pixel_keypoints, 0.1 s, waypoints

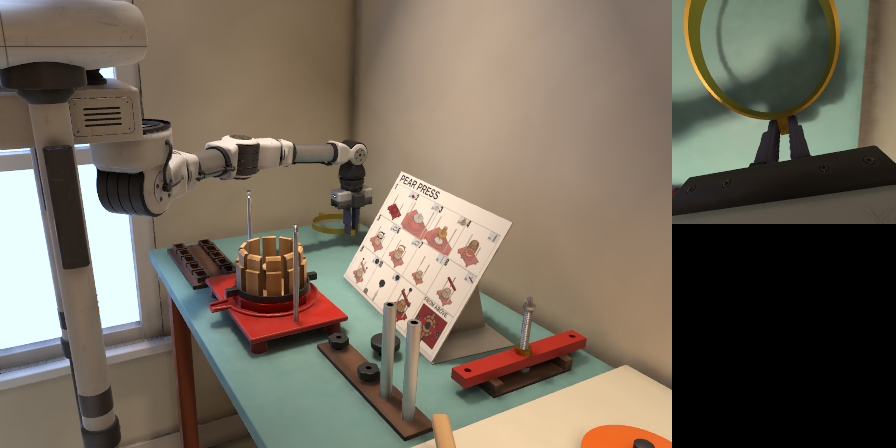R 44 14 1632, -1 94 33, 86 -16 48, 13. Base. Camera 1349, 2 -95 -32

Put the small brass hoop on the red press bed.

R512430484507492487514490481 B499500500
